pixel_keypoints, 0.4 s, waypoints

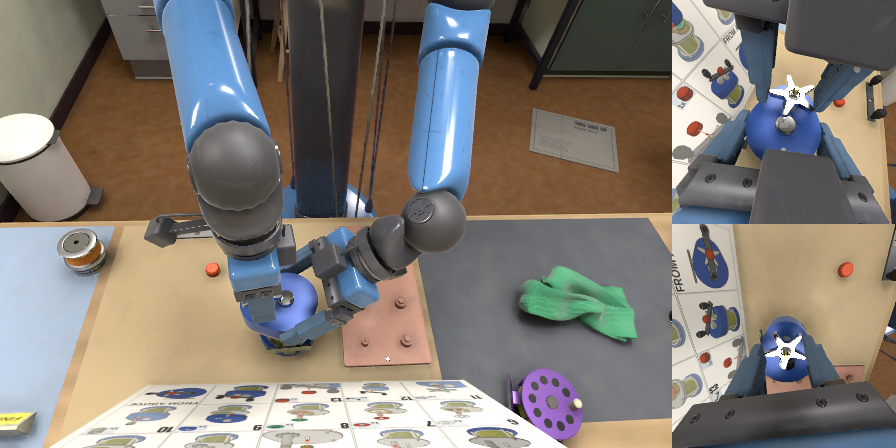R -95 87 537, -4 61 79, -22 -78 59, 49. L -65 107 573, -79 49 35, -22 -78 59, 86. Base. Camera 600, 4 -61 -79

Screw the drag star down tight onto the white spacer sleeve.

R412519501407627510439576493 L523555500445571496456668505 B500500500
